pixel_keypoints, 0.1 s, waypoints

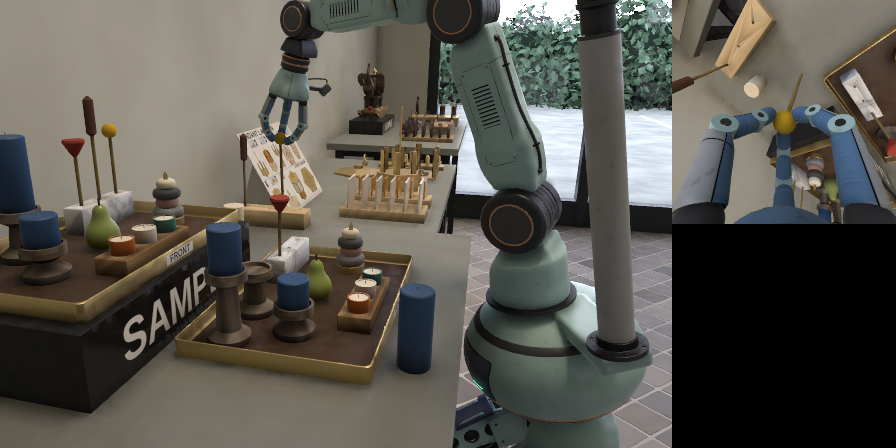R -124 -197 1227, -23 89 40, 2 41 -91, 22, tips 0 -19 146, 17 10 146, -17 9 146. Base. Camera 428, 1 -96 -29

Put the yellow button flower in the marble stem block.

R463285433452367432451373441t500508496i490494495m510495495 B499500500
